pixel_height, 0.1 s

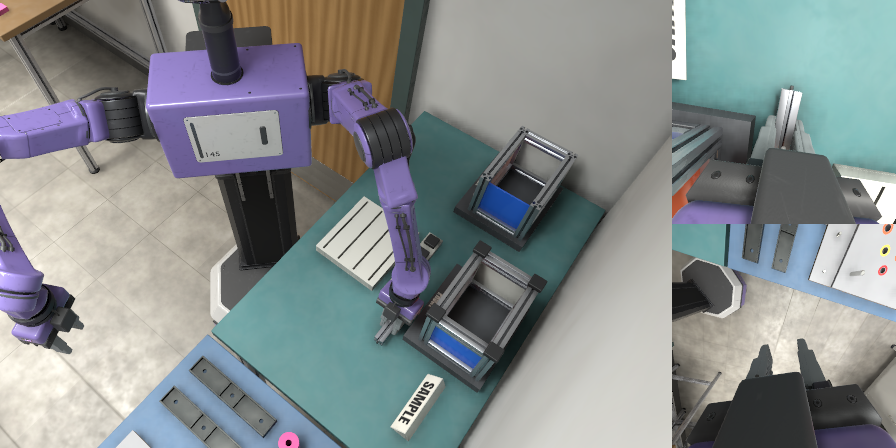R -487 941 348, 0 100 0, -20 0 -98, 38. L 148 1218 484, -13 98 -16, -79 0 62, 24. Base. Camera 1239, 1 84 54, 100 -1 0

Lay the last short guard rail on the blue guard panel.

L391318052500500500490 B500500500
